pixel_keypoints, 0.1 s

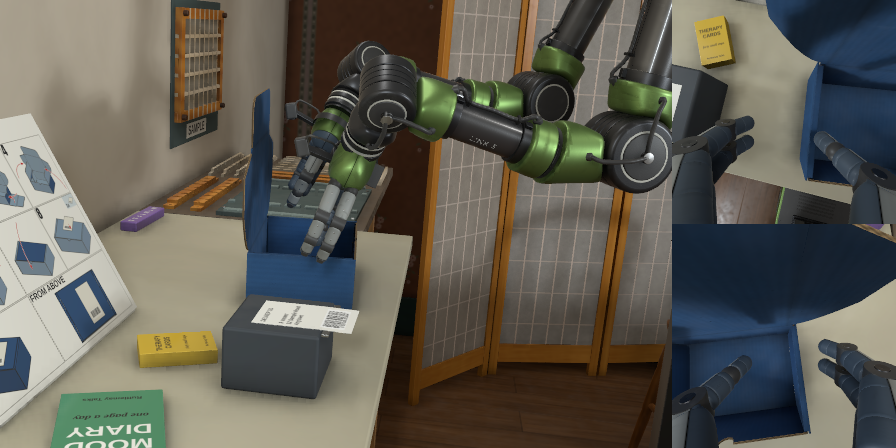R -64 -55 1359, -48 83 29, 7 -29 95, 72, tips 0 -44 146, 12 45 147, -12 45 147. L -26 25 1128, -41 90 16, 0 -18 98, 65, tips 0 42 145, 12 -40 146, -12 -40 146. Base. Camera 1209, 6 -97 -24

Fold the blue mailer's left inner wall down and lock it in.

R492369542456466545462447537t500506500i500495500m500495500 L516408500481517502480536498t500500500i500500500m500500500 B500500500
